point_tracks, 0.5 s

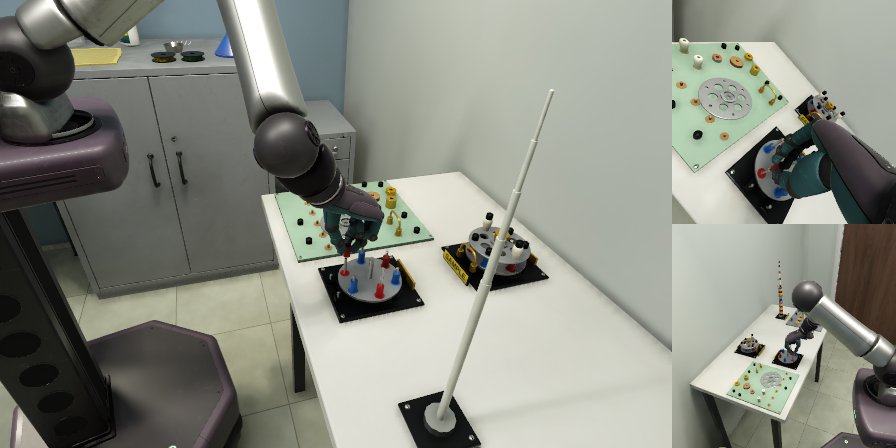R 18 34 664, -4 82 57, 82 -30 48, 3, tips 15 37 124, 25 55 126, 6 56 125, -10 41 60, -21 41 54. Base. Camera 486, 4 -82 -57
0: (350.3, 179.7, 0.595)
1: (340.2, 246.1, 0.658)
2: (351.6, 241.5, 0.669)
3: (0.015, 0.037, 0.124)
4: (0.025, 0.055, 0.126)
5: (0.006, 0.056, 0.125)
6: (-0.010, 0.041, 0.060)
7: (-0.021, 0.041, 0.054)
base: (0.000, 0.000, 0.000)

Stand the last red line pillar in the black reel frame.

0: (349.8, 181.1, 0.597)
1: (340.6, 246.9, 0.661)
2: (350.4, 243.0, 0.671)
3: (0.016, 0.043, 0.122)
4: (0.024, 0.051, 0.124)
5: (0.006, 0.054, 0.124)
7: (-0.021, 0.040, 0.055)
